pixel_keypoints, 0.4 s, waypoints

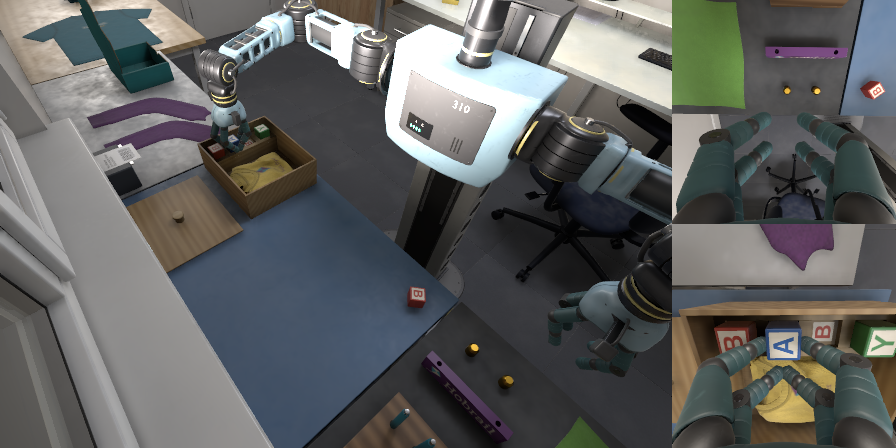R -286 -227 982, -5 62 78, 76 -48 43, 28, tips 19 -22 130, 19 22 131, -19 4 131, -19 -7 131. L 355 175 512, -5 63 78, -65 -61 46, 26, tips 19 21 131, 19 -21 131, -19 -21 131, -19 21 131. Base. Camera 716, 4 -63 -78

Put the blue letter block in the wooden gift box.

R391323500392383502405375499t500498500i500501500m500501500r500498500 Lt500499500i500500500m500500500r500501500 B500500500
